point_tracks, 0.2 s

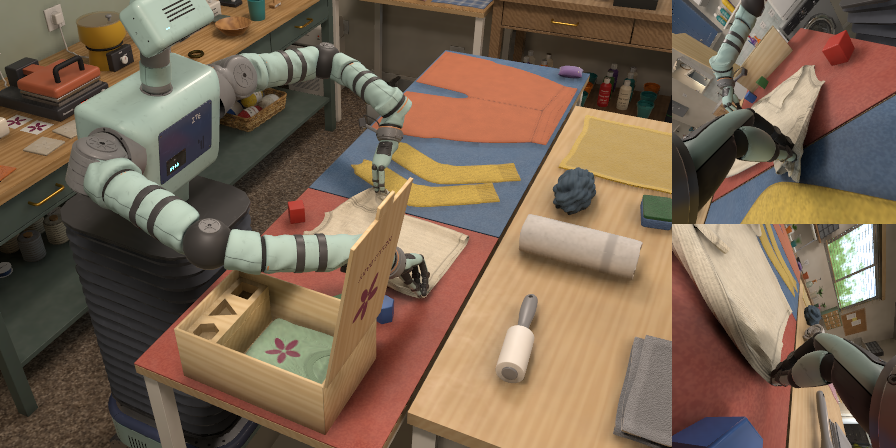R 171 135 1485, 37 80 47, 61 -59 53, 0, tips 12 35 106, 17 40 105, 5 39 106. L 106 -89 1778, 0 87 50, 23 -48 84, 0, tips 12 -35 106, 18 -43 106, 3 -41 106. Base. Camera 1004, -3 -81 -58
0: (399.5, 242.8, 1.429)
1: (416.1, 292.3, 1.479)
2: (421.5, 286.1, 1.490)
3: (0.012, 0.035, 0.106)
4: (0.017, 0.040, 0.105)
5: (0.005, 0.039, 0.106)
10: (379.6, 141.2, 1.718)
11: (379.0, 184.7, 1.787)
12: (377.6, 188.3, 1.770)
13: (0.012, -0.035, 0.106)
14: (0.018, -0.043, 0.106)
15: (0.003, -0.041, 0.106)
base: (0.000, 0.000, 0.000)

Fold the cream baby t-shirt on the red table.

0: (399.8, 244.3, 1.430)
1: (416.9, 293.6, 1.481)
2: (422.3, 287.4, 1.491)
3: (0.015, 0.059, 0.096)
4: (0.016, 0.028, 0.099)
5: (0.004, 0.031, 0.102)
10: (379.9, 141.6, 1.718)
11: (379.3, 185.1, 1.786)
12: (377.9, 188.8, 1.769)
13: (0.015, -0.060, 0.096)
14: (0.016, -0.027, 0.098)
15: (0.004, -0.033, 0.102)
